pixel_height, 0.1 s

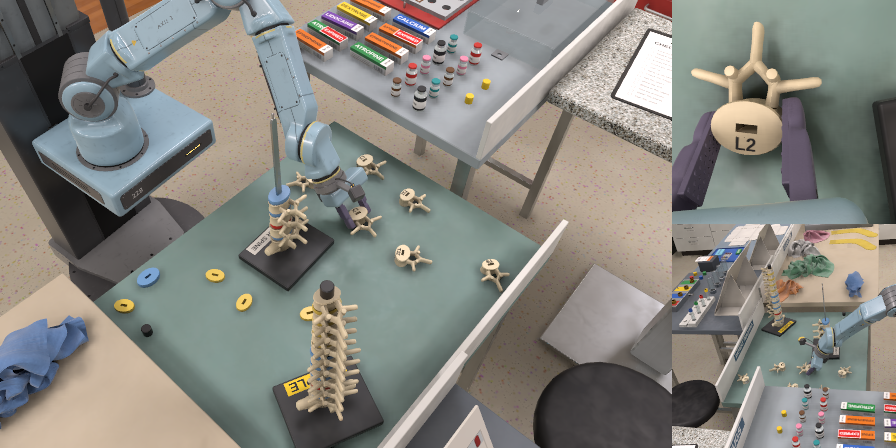R 53 947 763, 46 81 -37, -63 0 -78, 43. Base. Camera 967, 2 78 62, 100 -2 0

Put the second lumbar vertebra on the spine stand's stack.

R349213047500499500490 B500500500
